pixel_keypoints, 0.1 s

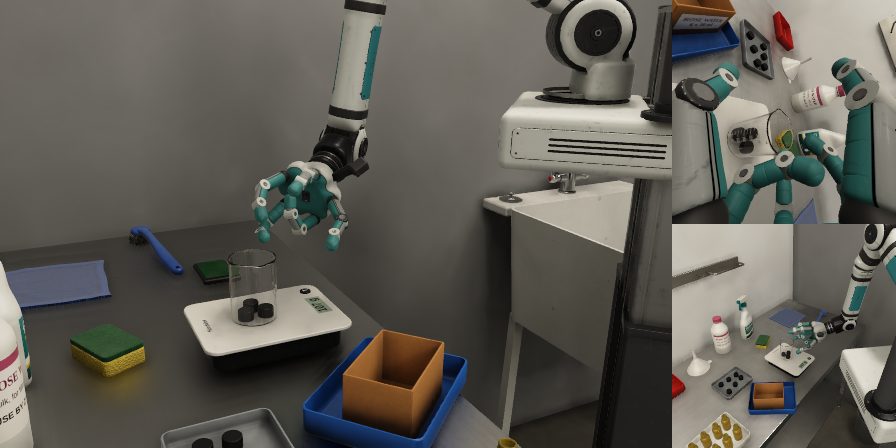R -81 8 948, -37 59 -72, -93 -24 29, 82, tips 0 -82 147, 82 -27 147, 19 26 147, -19 26 146, 20 7 93. Camera 1364, 0 -95 -30

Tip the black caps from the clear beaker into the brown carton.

R473459528464528523408508535t500500500i500500500m501501500r500500500l500500500
